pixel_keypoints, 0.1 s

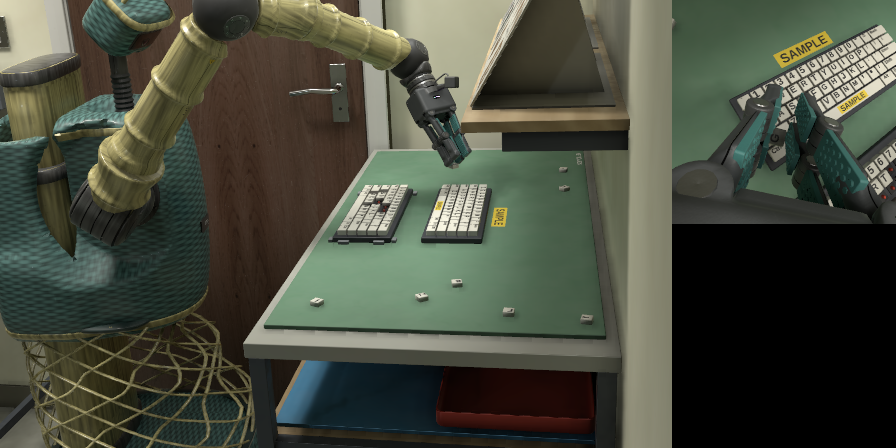R 244 -146 1881, 40 88 -27, -85 24 -47, 15. Base. Camera 600, -7 -94 -33

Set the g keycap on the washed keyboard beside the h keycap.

R576323492598398485585402490 B500500500
